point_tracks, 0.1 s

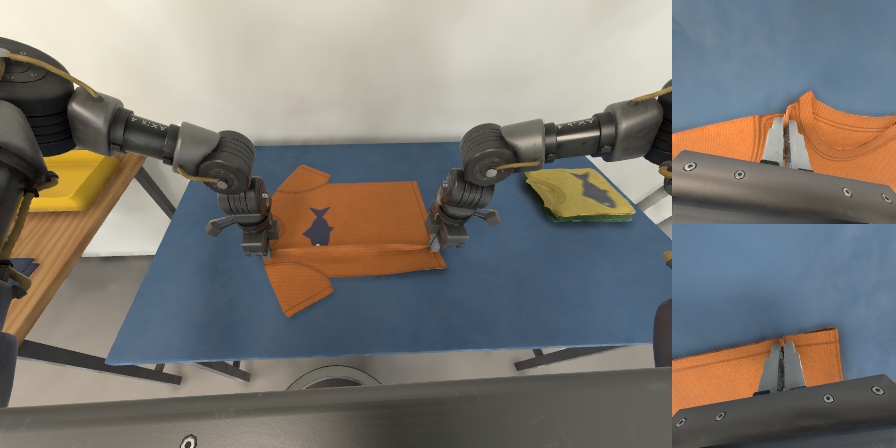R 257 57 649, 0 61 80, 5 79 -61, 4. L -177 73 637, 0 61 79, -4 -79 61, 4. Base. Head -3 53. Camera 1365, 0 -61 -79
0: (449.6, 215.9, 0.553)
1: (431.6, 240.9, 0.656)
2: (434.2, 248.6, 0.641)
10: (254.3, 222.8, 0.542)
11: (266.9, 247.2, 0.644)
12: (265.7, 255.4, 0.630)
base: (0.000, 0.000, 0.000)
head: (-0.052, 0.919)

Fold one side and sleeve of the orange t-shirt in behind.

0: (449.2, 216.3, 0.555)
1: (431.4, 241.3, 0.658)
2: (433.9, 249.0, 0.643)
10: (254.7, 223.5, 0.545)
11: (267.1, 248.0, 0.647)
12: (266.0, 255.7, 0.633)
